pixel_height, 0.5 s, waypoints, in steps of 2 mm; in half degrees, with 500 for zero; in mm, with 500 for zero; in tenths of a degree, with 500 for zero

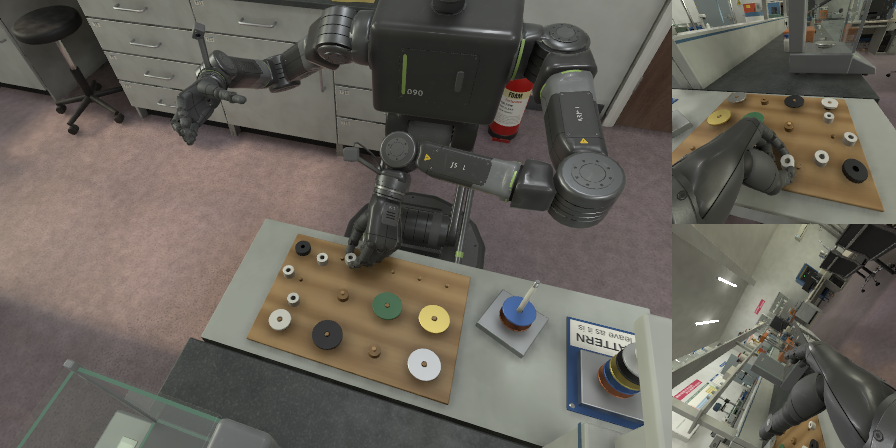R -252 469 643, 64 -15 -75, -76 -2 -65, 96, tips 15 -12 123, 21 106 124, 4 106 125, -13 107 122, -28 104 102. L -4 688 460, -53 84 -10, -16 2 99, 7, tips 15 -31 124, 16 -63 125, 6 -43 71, -10 -40 63, -21 -40 57. Base. Camera 1513, -4 78 62, 100 5 0

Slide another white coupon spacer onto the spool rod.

R212111522 L351253417500500500493t501490498i501509497m500500495r500500496l500499496 B500500500
